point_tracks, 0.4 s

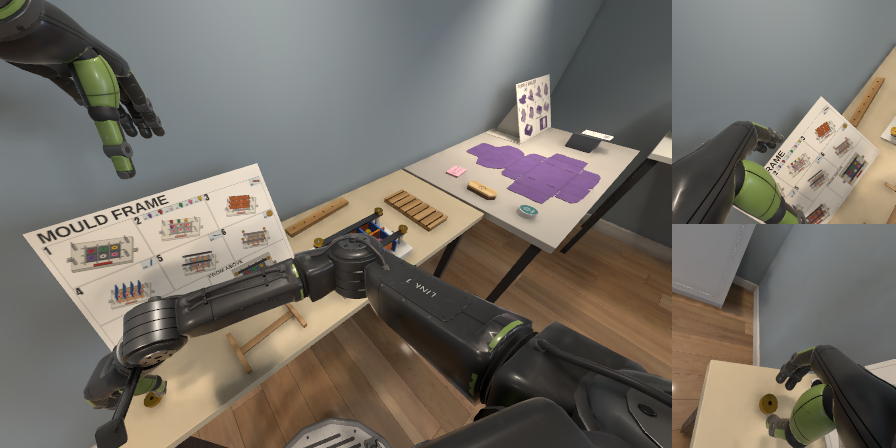R -343 302 418, -3 74 68, -99 8 -13, 38, tips 15 20 124, 24 74 125, 6 74 126, -10 40 66, -21 39 59. L -244 -98 293, 0 74 67, 29 65 -71, 96, tips 15 12 123, 21 -106 124, 4 -106 125, -13 -107 122, -28 -104 102. Base. Camera 550, 0 -74 -68
0: (97.5, 372.1, 0.337)
1: (159.6, 390.2, 0.422)
2: (123.7, 395.9, 0.414)
3: (0.015, 0.020, 0.124)
4: (0.024, 0.074, 0.125)
5: (0.006, 0.074, 0.126)
6: (-0.010, 0.040, 0.066)
7: (-0.021, 0.039, 0.059)
10: (64.7, 15.7, 0.212)
11: (123.4, 166.2, 0.252)
12: (151.3, 127.3, 0.334)
13: (0.015, 0.012, 0.123)
14: (0.021, -0.106, 0.124)
15: (0.004, -0.106, 0.125)
16: (-0.013, -0.107, 0.122)
17: (-0.028, -0.104, 0.102)
base: (0.000, 0.000, 0.000)

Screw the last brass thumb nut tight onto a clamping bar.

0: (105.9, 376.1, 0.348)
1: (164.6, 392.9, 0.433)
2: (129.8, 398.5, 0.426)
4: (0.024, 0.073, 0.125)
6: (-0.010, 0.040, 0.065)
10: (64.8, 15.7, 0.212)
11: (123.6, 166.2, 0.252)
12: (151.4, 127.3, 0.334)
